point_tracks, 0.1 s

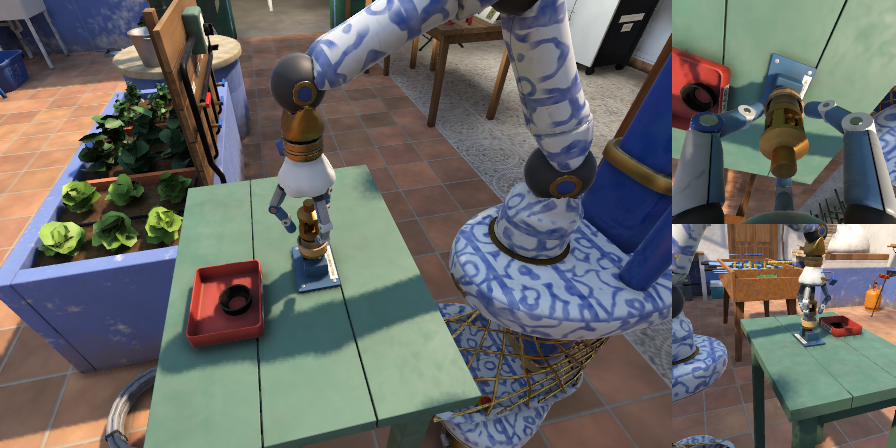R -45 3 636, 2 75 66, 100 -2 -1, 53, tips 0 -34 147, 30 17 146, -30 17 147. Base. Camera 1359, -2 -74 -67
0: (304.8, 167.7, 0.556)
1: (289.7, 225.0, 0.636)
2: (330.3, 224.3, 0.636)
3: (0.000, -0.034, 0.147)
4: (0.030, 0.017, 0.146)
5: (-0.030, 0.017, 0.147)
base: (0.000, 0.000, 0.000)

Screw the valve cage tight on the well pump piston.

0: (305.2, 167.6, 0.557)
1: (290.3, 227.7, 0.631)
2: (330.2, 221.4, 0.642)
5: (-0.030, 0.017, 0.146)
